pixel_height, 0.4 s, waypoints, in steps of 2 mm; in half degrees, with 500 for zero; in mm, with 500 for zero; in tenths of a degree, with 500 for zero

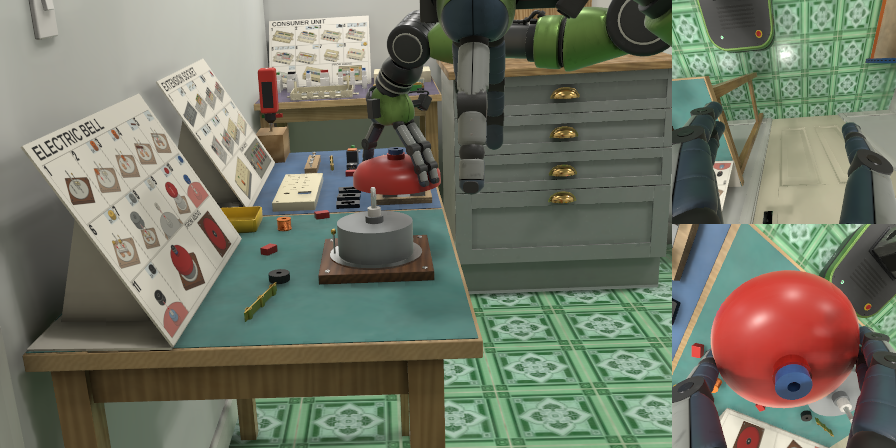R 82 331 1330, 3 100 -5, 63 -6 -78, 126, tips 0 -77 143, 12 81 143, -12 81 143. L 104 140 624, 0 100 0, -21 0 -98, 126, tips 0 75 145, 12 -74 147, -12 -74 147. Base. Camera 1255, -2 30 95, 100 6 0

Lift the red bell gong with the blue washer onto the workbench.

R399211423501501500500t500547507i500453510m500456510 L476150557500499500500 B500500500
